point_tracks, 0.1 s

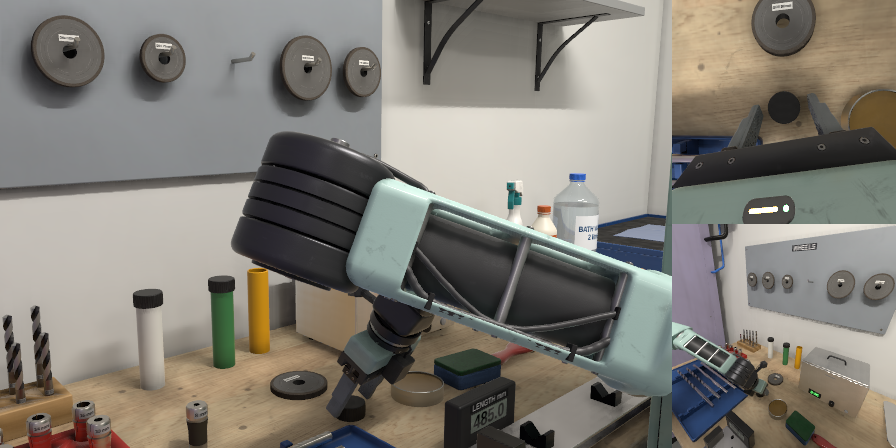R 23 246 871, -39 80 46, 63 -13 76, 63. Camera 1311, 0 -99 -16
0: (387.0, 335.5, 0.816)
1: (332.4, 406.7, 0.839)
2: (368.4, 386.6, 0.902)

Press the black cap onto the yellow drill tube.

0: (386.0, 341.0, 0.819)
1: (331.5, 411.8, 0.842)
2: (367.5, 391.4, 0.905)
